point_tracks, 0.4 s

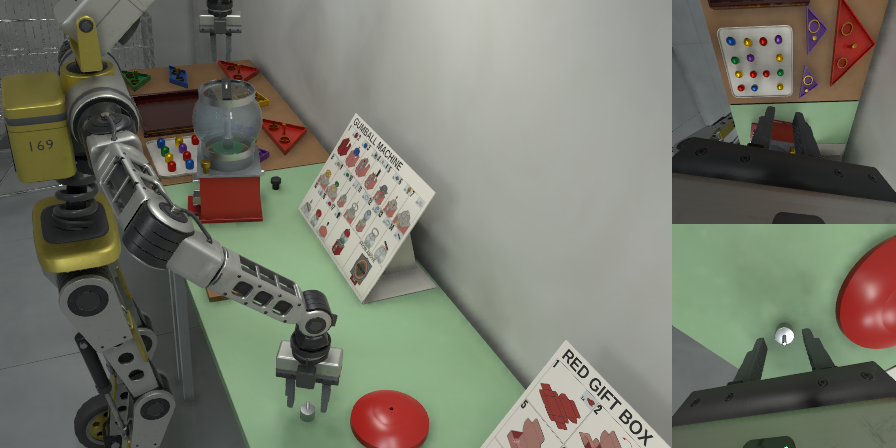R -52 323 1311, -6 84 54, 99 13 -9, 50. L -316 -462 1986, -6 84 54, 99 -2 14, 26. Base. Camera 1024, 5 -84 -54
0: (309.1, 351.6, 1.246)
1: (287.6, 397.9, 1.314)
2: (325.7, 403.6, 1.308)
10: (219.1, 12.0, 1.921)
11: (229.0, 55.4, 1.989)
12: (212.0, 55.3, 1.983)
base: (0.000, 0.000, 0.000)

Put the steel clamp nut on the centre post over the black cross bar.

0: (308.1, 361.3, 1.259)
1: (287.4, 406.9, 1.327)
2: (325.1, 412.3, 1.320)
10: (219.1, 12.0, 1.921)
11: (228.9, 55.4, 1.989)
12: (212.0, 55.3, 1.983)
